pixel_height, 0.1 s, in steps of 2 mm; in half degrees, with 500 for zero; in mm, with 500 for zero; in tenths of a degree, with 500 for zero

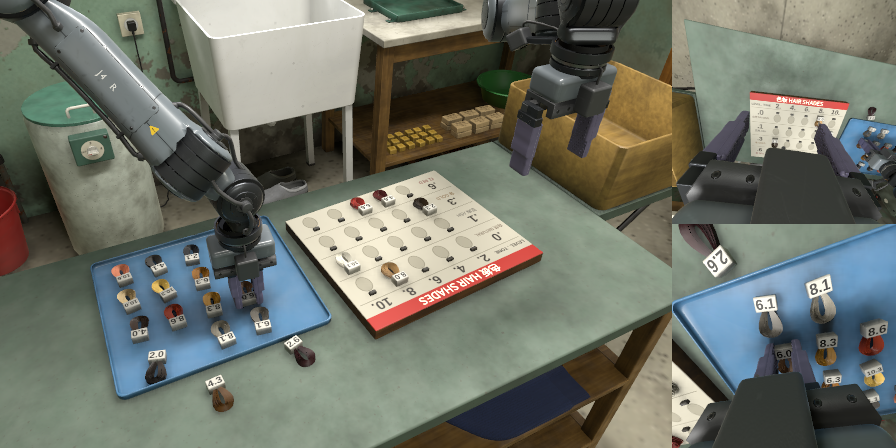R -138 642 615, 0 100 0, -94 0 -35, 23. L 293 379 629, 0 100 0, -90 0 -45, 94. Base. Camera 1461, 1 62 78, 100 -1 0

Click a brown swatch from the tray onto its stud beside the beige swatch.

R246293412500500500477 L549153541 B500500500
